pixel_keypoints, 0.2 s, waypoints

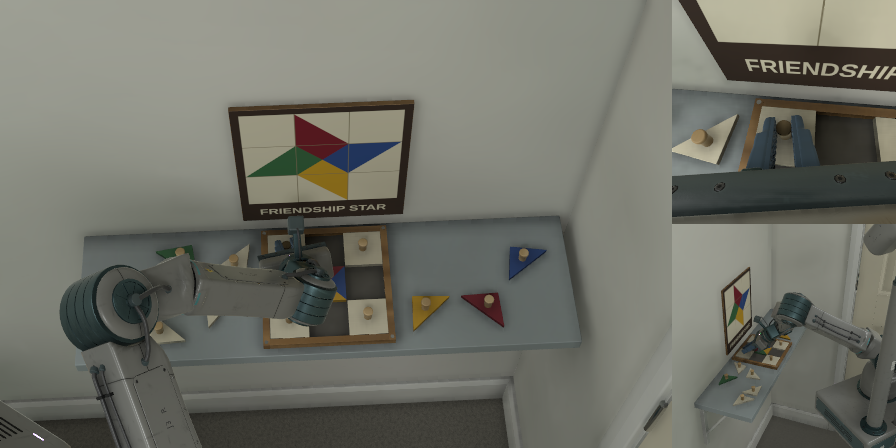R -82 37 1839, -18 -31 93, 97 -21 12, 14. Camera 1641, 0 -51 -86

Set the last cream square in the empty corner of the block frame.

R460571503442535503458531502
